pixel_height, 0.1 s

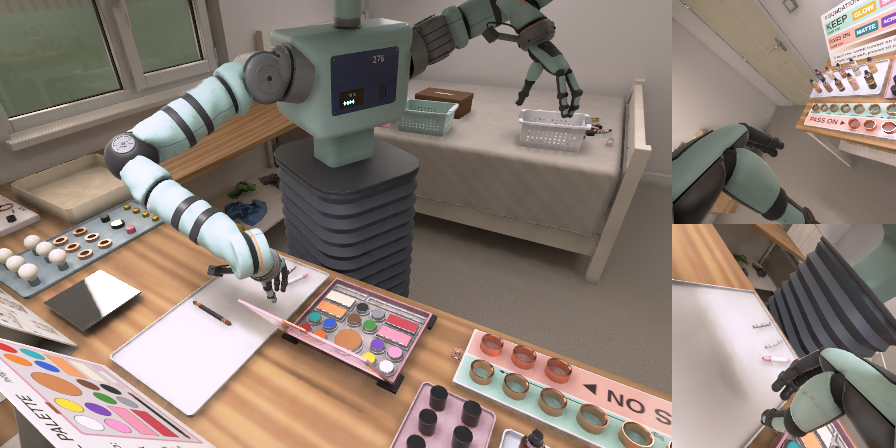R -152 572 639, 1 100 0, 27 0 96, 20, tips 13 23 105, 20 56 106, 5 56 105. L 387 232 762, 0 100 0, -52 0 85, 81, tips 13 10 103, 18 -89 104, 3 -90 105. Base. Camera 642, -2 53 84, 100 4 0

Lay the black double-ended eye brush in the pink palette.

R252293064501513500501t500500500i500500500m500500500 L542105411 B500500500
